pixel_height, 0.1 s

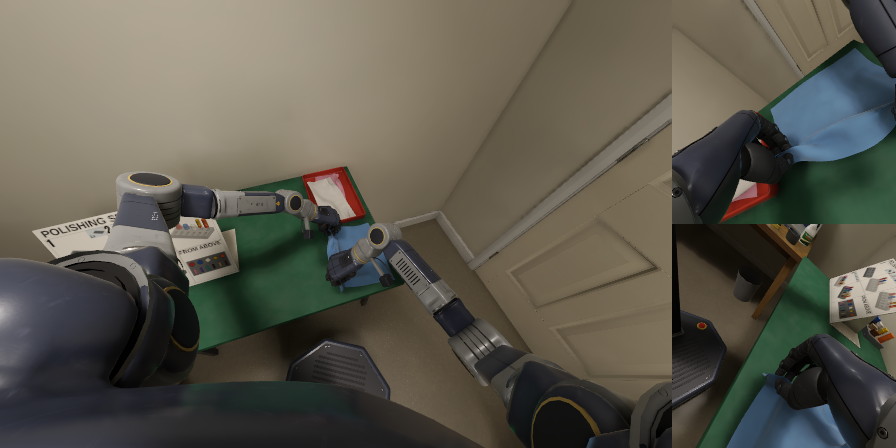R 18 697 248, 0 100 -1, -97 0 -26, 0, tips 15 43 122, 21 57 124, 4 58 124, -12 54 121, -28 57 109. L -23 697 428, 0 100 0, -94 0 -34, 0, tips 17 -45 122, 21 -58 124, 4 -59 125, -12 -56 122, -28 -58 109. Base. Head 12 56. Camera 758, 0 83 56, 100 0 0

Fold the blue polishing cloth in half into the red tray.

R342277080t502513494i499493497m500496498r500501500l500500500 L328229079500500501500t501488495i500508497m500505498r500500500l500500500 B500500500
